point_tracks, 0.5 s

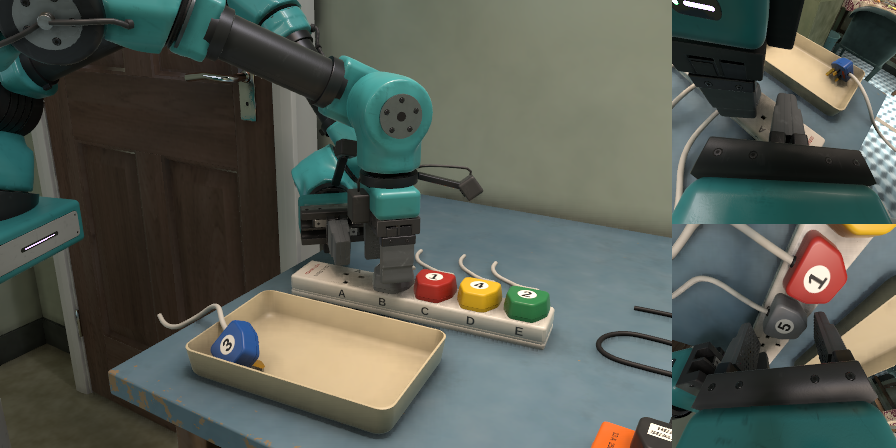R 65 46 822, 1 94 34, 19 33 -92, 67. L 7 32 852, 14 53 -83, -99 6 -13, 0. Camera 390, -1 -94 -34
0: (387.7, 166.7, 0.781)
1: (377.5, 246.7, 0.862)
2: (396.1, 273.1, 0.781)
10: (328.6, 201.0, 0.952)
11: (333.1, 248.1, 0.850)
12: (348.2, 247.0, 0.853)

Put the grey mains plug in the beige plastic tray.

0: (387.3, 186.3, 0.789)
1: (377.3, 263.7, 0.870)
2: (395.7, 291.6, 0.789)
10: (330.1, 213.6, 0.958)
11: (334.8, 261.9, 0.856)
12: (349.8, 260.8, 0.859)
